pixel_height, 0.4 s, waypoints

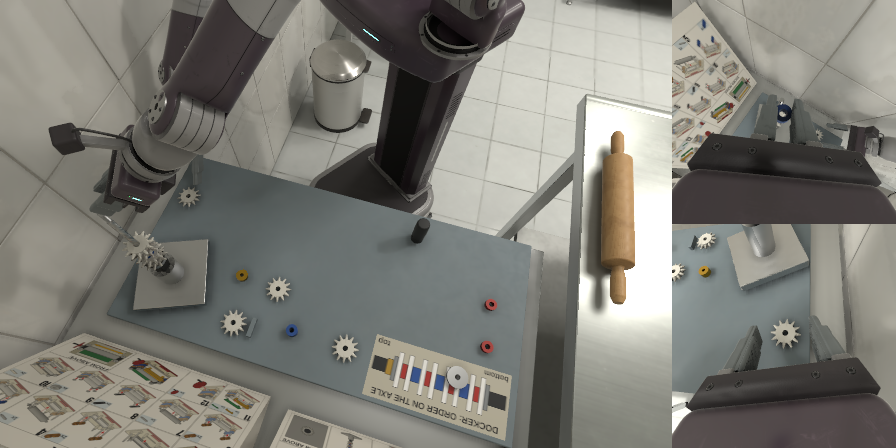R -355 772 481, -8 67 -74, -99 0 11, 67. L -325 488 269, -74 67 -7, -10 0 100, 22. Base. Camera 849, 1 91 42, 100 -1 0

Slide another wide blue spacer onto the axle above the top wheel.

R180176077 L087203350500500501497 B500500500
